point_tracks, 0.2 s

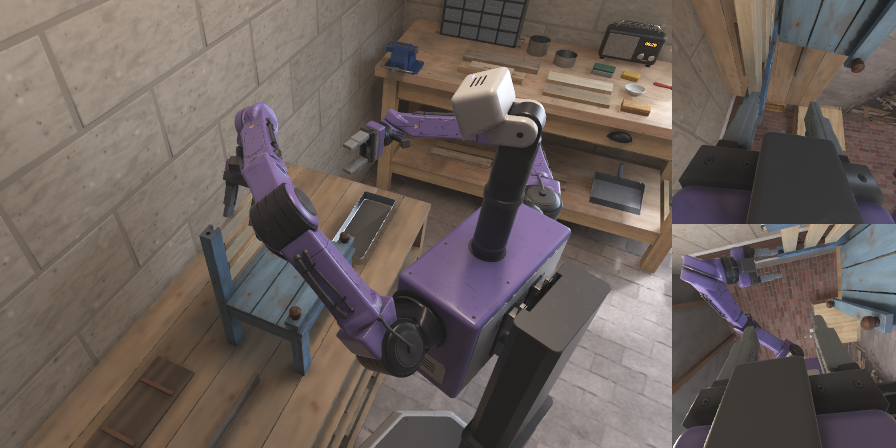R 36 -174 1320, -64 53 -55, 0 72 69, 66. L -212 -19 1129, -21 94 28, 90 30 -31, 56. Base. Camera 1196, 0 -72 -69
0: (376.0, 136.9, 1.387)
1: (349.1, 143.0, 1.291)
2: (348.4, 169.7, 1.350)
10: (249.2, 162.7, 1.095)
11: (254.9, 219.5, 1.117)
12: (226.3, 209.7, 1.141)
base: (0.000, 0.000, 0.000)

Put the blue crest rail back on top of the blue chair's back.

0: (376.1, 137.0, 1.387)
1: (349.1, 143.2, 1.290)
2: (348.4, 169.9, 1.350)
10: (271.9, 179.9, 1.089)
11: (278.5, 236.3, 1.114)
12: (249.2, 226.3, 1.137)
